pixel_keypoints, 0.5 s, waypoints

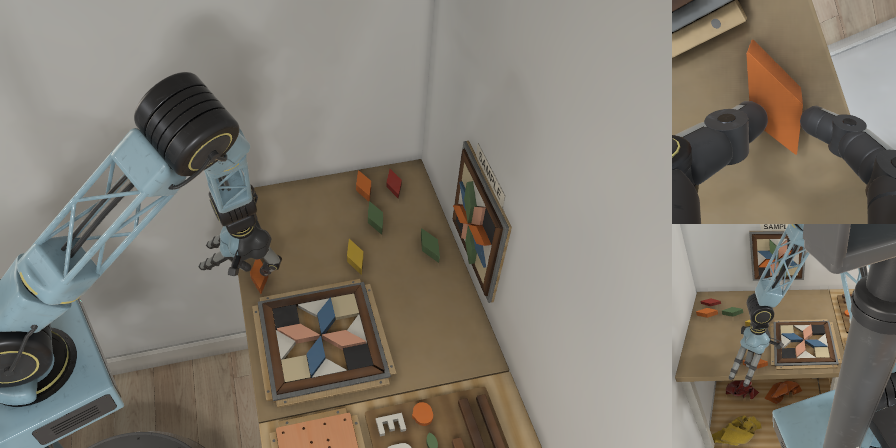R -199 105 1676, 7 55 84, -96 -18 20, 23, tips 0 -24 176, 30 122 159, 0 22 178, -30 125 157. Base. Camera 1376, -4 -65 -76

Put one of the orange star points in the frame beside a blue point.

R410524500423564501414562499t500505500i500503497m500492500r500500500 B500500500
